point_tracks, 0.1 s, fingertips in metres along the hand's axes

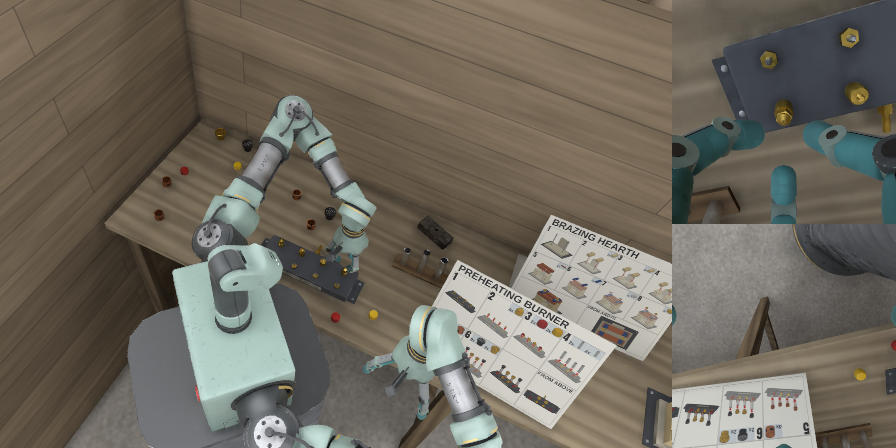R 147 322 1113, -10 58 81, -34 -79 51, 142, tips 0 -82 147, 71 41 147, -71 41 147. L 30 102 1495, -10 58 81, -98 -20 3, 30, tips 0 23 146, 20 -12 146, -20 -12 147. Base. Camera 2232, 10 -58 -81
0: (417.6, 354.1, 1.016)
1: (420.9, 412.4, 1.072)
2: (389.3, 340.8, 1.155)
3 thumb: (0.000, -0.082, 0.147)
4 index: (0.071, 0.041, 0.147)
5 middle: (-0.071, 0.041, 0.147)
10: (350.6, 235.1, 1.398)
11: (337.0, 257.1, 1.495)
12: (354.2, 260.6, 1.494)
13 thumb: (0.000, 0.023, 0.146)
14 index: (0.020, -0.012, 0.146)
15 middle: (-0.020, -0.012, 0.147)
base: (0.000, 0.000, 0.000)

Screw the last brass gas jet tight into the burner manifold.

0: (417.7, 354.0, 1.016)
1: (421.0, 412.3, 1.072)
2: (389.4, 340.7, 1.155)
10: (350.8, 234.7, 1.396)
11: (337.0, 256.7, 1.494)
12: (354.3, 260.2, 1.493)
15 middle: (-0.020, -0.012, 0.146)
